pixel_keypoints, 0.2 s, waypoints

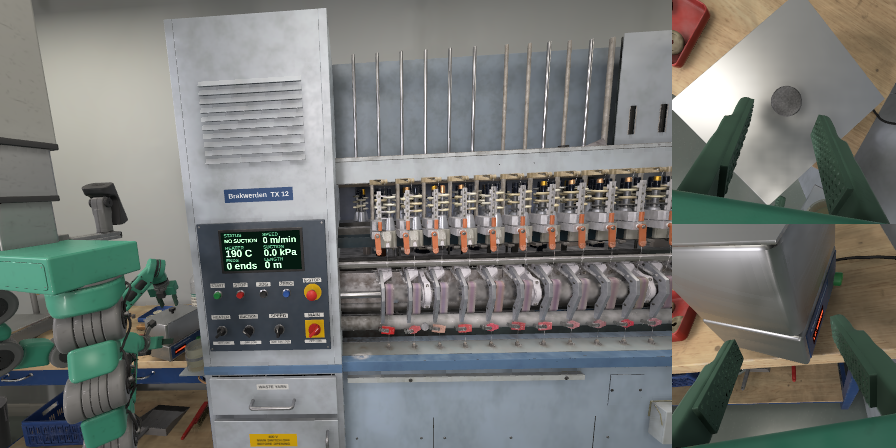R -802 540 1185, -8 36 93, 99 -6 10, 80. L -835 406 1299, -6 85 53, 97 -7 23, 52. Base. Camera 1683, -4 -99 -13

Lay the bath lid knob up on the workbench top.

R314672524317672521340668521 L329599512343622511328625511 B500500500
